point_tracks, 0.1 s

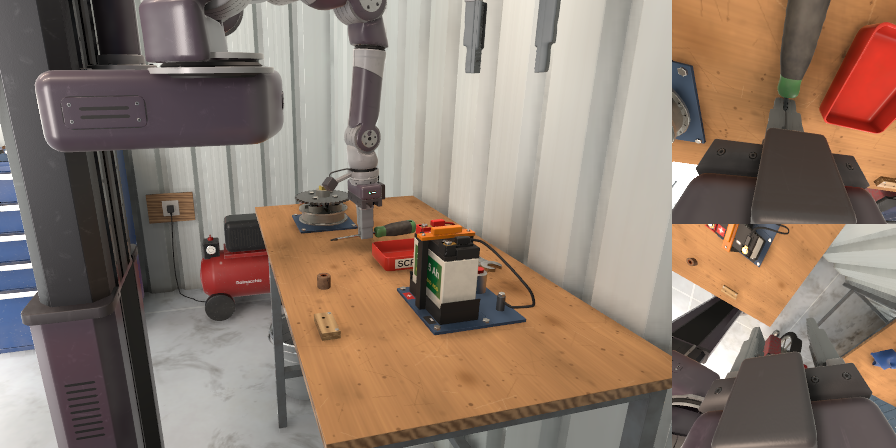R 188 -179 517, 2 95 31, 86 14 -48, 62. L 70 20 1105, 5 95 32, 31 29 -91, 5. Base. Camera 395, -1 -95 -31
0: (517.2, -64.0, 0.480)
1: (468.5, 61.3, 0.537)
2: (546.0, 59.6, 0.498)
10: (362.9, 181.6, 1.066)
11: (366.6, 233.1, 1.093)
12: (362.7, 229.8, 1.116)
base: (0.000, 0.000, 0.000)

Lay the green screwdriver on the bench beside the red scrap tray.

0: (517.0, -64.1, 0.479)
1: (468.3, 61.4, 0.537)
2: (545.8, 59.7, 0.497)
10: (362.3, 188.6, 1.070)
11: (366.0, 239.3, 1.100)
12: (362.9, 236.6, 1.118)
